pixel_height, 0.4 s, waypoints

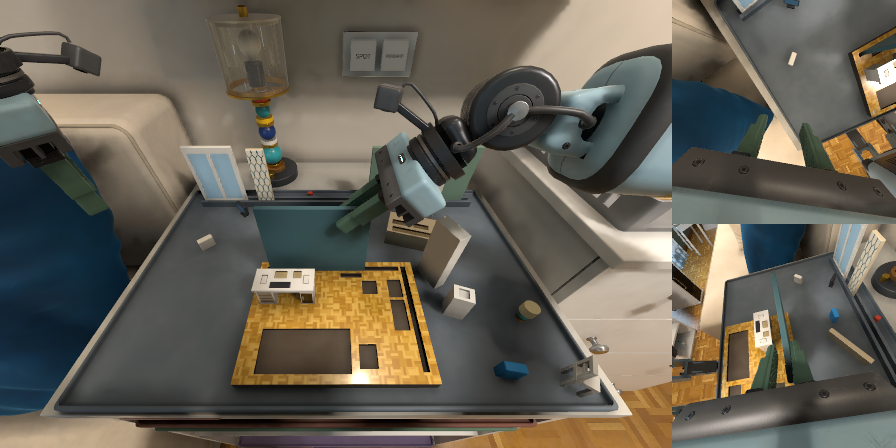R 15 236 250, -72 69 0, 0 0 100, 18. L -323 196 250, 1 100 1, 74 0 -68, 45. Base. Head 0 45. Camera 392, 0 71 71, 100 0 0

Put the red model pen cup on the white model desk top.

R346186204500504500501 L086193196 B500500500
